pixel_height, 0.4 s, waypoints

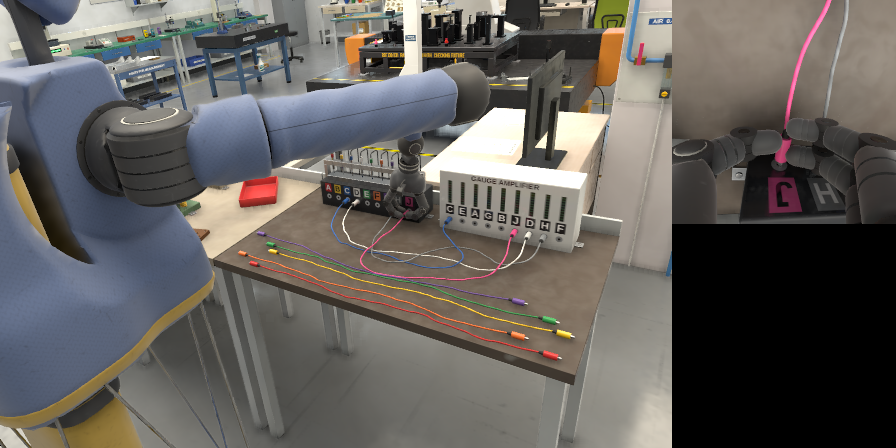R 147 743 1418, -8 98 16, -88 -15 46, 3, tips 0 -13 158, 15 11 159, -15 13 160. Base. Camera 779, -5 47 88, 99 10 0

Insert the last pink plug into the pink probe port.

R406214036500500500497t500522484i500482489m500481488 B500500500
